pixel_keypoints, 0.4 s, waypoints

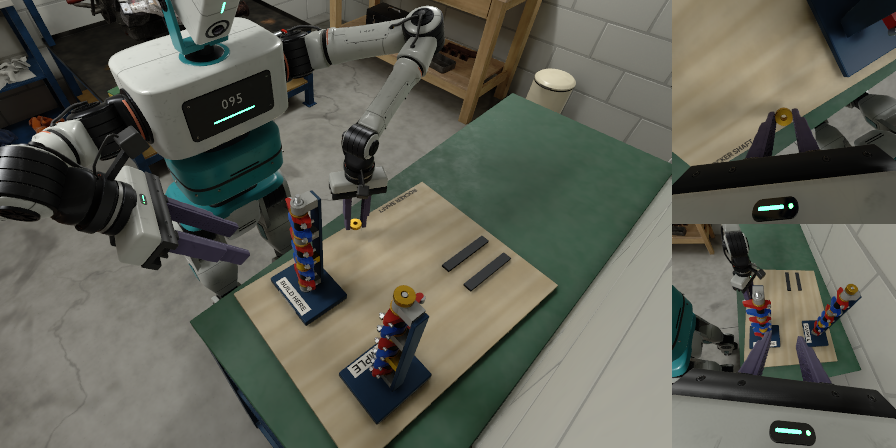R -154 27 587, 59 26 76, 44 69 -58, 47. L 50 -3 1016, -1 65 76, -98 15 -14, 30. Base. Camera 835, 1 -65 -76

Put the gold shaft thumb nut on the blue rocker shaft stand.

R322493500 L482398362480462375488456377 B500500500
